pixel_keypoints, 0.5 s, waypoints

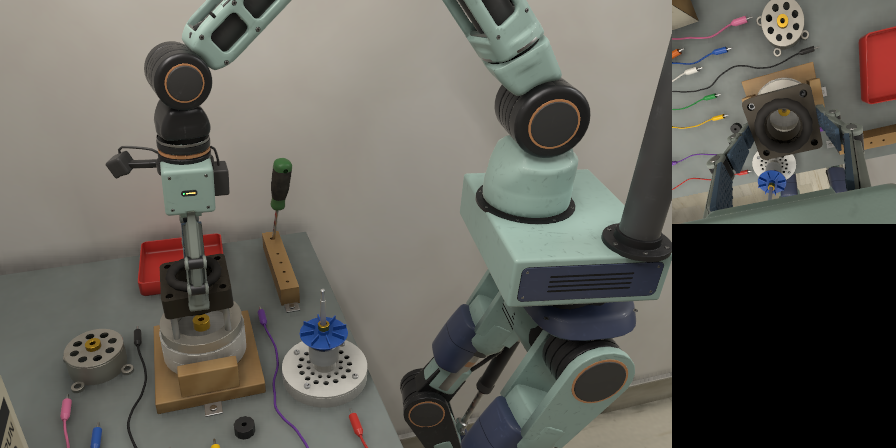R -194 73 834, -4 87 49, -27 -48 83, 92. Base. Camera 642, 0 -86 -51

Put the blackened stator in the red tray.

R342370486343521490355466485 B500500500
